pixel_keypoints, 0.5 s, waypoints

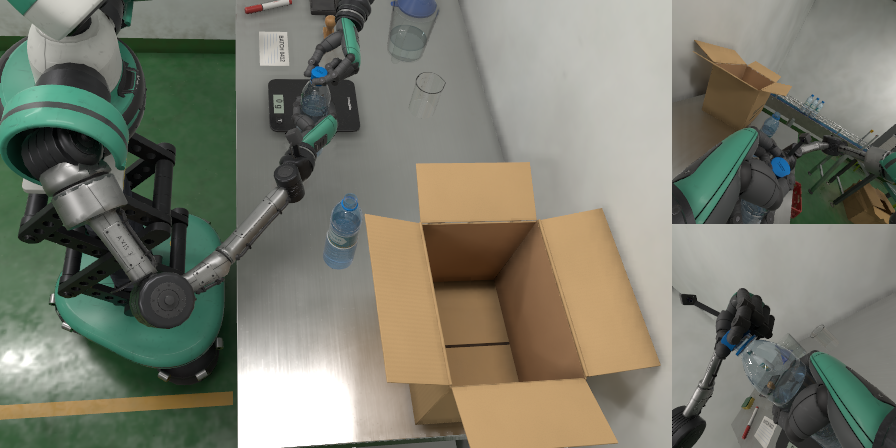R -60 -269 1279, -35 -79 51, 94 -26 23, 15, tips 15 29 120, 20 62 122, 5 55 119, -12 64 120, -28 71 108. L -45 -289 1171, -78 63 0, -58 -72 37, 3, tips 17 -37 121, 17 -61 123, 6 -49 65, -10 -41 58, -21 -40 53. Camera 1126, 10 -52 -85

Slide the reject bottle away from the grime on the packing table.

R478372495470310503479310498t504542480i500480493m499501500r500500500l501495500 L505205508473280495480285500t506454466i511548463m500503500r499498498l500498498
